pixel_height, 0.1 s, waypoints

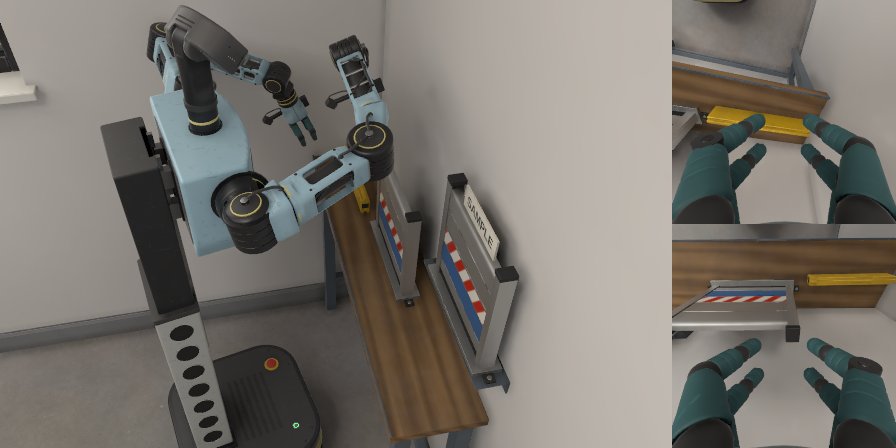R 84 930 1318, 32 95 6, -19 0 98, 46, tips 19 -31 131, 19 32 131, -19 30 131, -19 -31 131. L -109 1117 1544, 30 95 13, -39 0 92, 38, tips 19 27 131, 19 -27 131, -19 -28 131, -19 27 131. Base. Camera 1309, -1 69 72, 100 1 0

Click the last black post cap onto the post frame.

done
